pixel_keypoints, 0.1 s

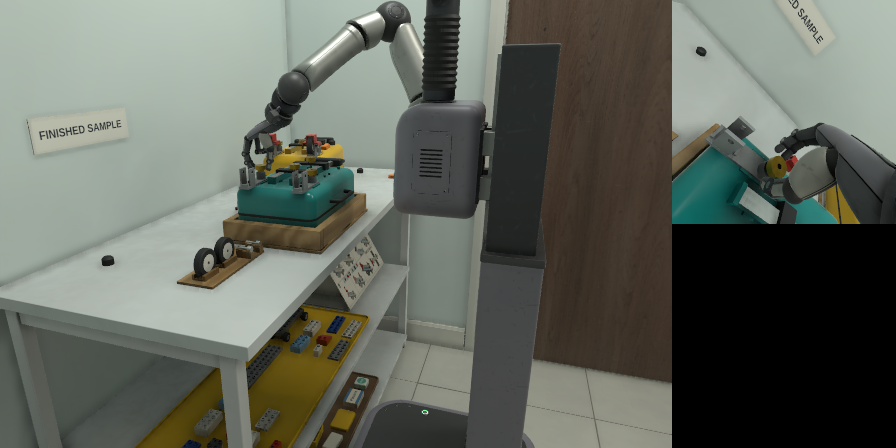R -181 -139 1166, 2 95 31, -89 -12 45, 34, tips 13 16 104, 20 62 106, 6 63 105, -8 34 55. Base. Camera 1153, -1 -95 -31

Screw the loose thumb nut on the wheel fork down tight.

R421334501437410514411412488t500500500i500500500m500500500r500500500
